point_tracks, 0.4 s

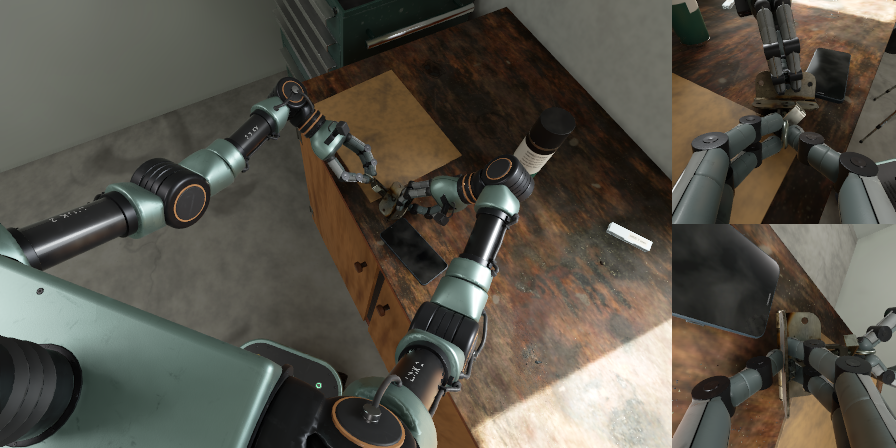R 156 -43 894, -66 16 73, -65 -62 -45, 0, tips 0 -7 144, 12 6 146, -12 5 146. L 67 -111 893, 73 63 28, -55 77 -31, 1, tips 0 9 145, 12 -9 146, -12 -9 147. Camera 829, -2 -41 -91
0: (451.6, 192.4, 0.806)
1: (407.3, 206.7, 0.898)
2: (402.2, 201.0, 0.890)
3: (0.000, -0.007, 0.144)
4: (0.012, 0.006, 0.146)
5: (-0.012, 0.005, 0.146)
10: (325.7, 136.6, 0.859)
11: (362.5, 177.0, 0.890)
12: (367.5, 170.1, 0.896)
13: (0.000, 0.009, 0.145)
14: (0.012, -0.009, 0.146)
15: (-0.012, -0.009, 0.147)

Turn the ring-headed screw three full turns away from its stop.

0: (451.7, 192.5, 0.806)
1: (407.3, 206.7, 0.899)
2: (402.3, 201.0, 0.890)
3: (0.000, 0.014, 0.133)
4: (0.012, -0.019, 0.131)
5: (-0.012, -0.020, 0.129)
10: (325.7, 136.7, 0.860)
11: (360.8, 179.5, 0.888)
12: (369.2, 167.9, 0.898)
13: (0.000, 0.019, 0.145)
14: (0.012, -0.018, 0.146)
15: (-0.012, -0.018, 0.147)
